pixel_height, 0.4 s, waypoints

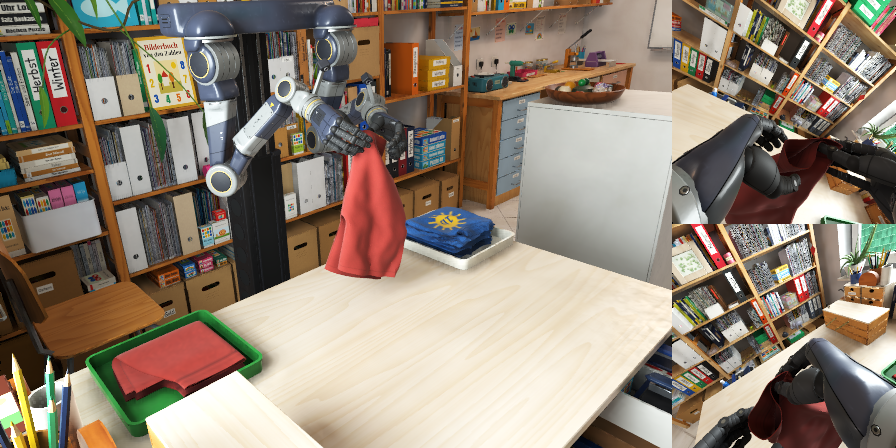R 57 281 1191, 84 53 -6, -7 0 -100, 0, tips 14 40 125, 20 53 126, 6 53 128, -13 47 122, -28 49 110. L 89 314 1255, -44 38 -81, -88 0 48, 51, tips 15 -14 124, 21 -81 125, 4 -80 125, -12 -81 122, -27 -83 109. Base. Camera 717, -2 38 92, 100 5 0

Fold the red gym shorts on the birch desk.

R365138436500500500500t505534483i500480491m499485492r500500500l500500500 L375147400500500500499t500500500i500500500m500500500r500500500l500500500 B500500500
